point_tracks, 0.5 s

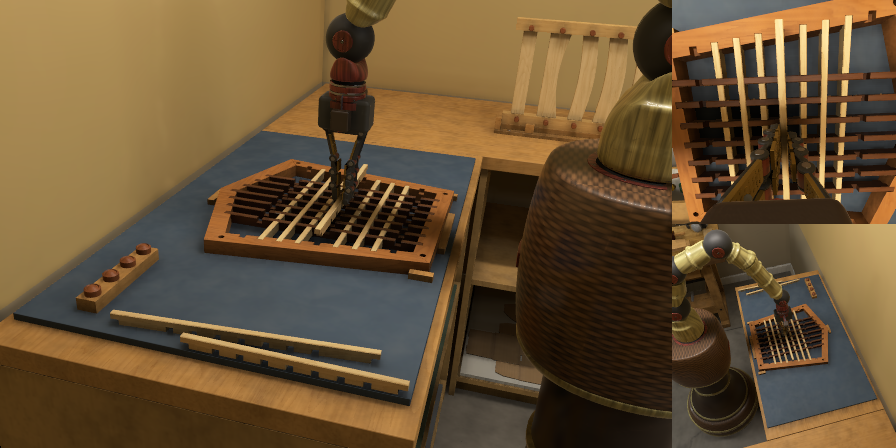R 12 -62 1215, -4 90 43, -96 -16 23, 9. Base. Camera 537, 4 -90 -42
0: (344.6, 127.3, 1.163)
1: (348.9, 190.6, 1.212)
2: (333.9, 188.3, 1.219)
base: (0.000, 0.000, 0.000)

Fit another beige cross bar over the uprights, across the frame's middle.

0: (333.9, 134.5, 1.171)
1: (344.6, 196.8, 1.216)
2: (334.2, 196.5, 1.221)
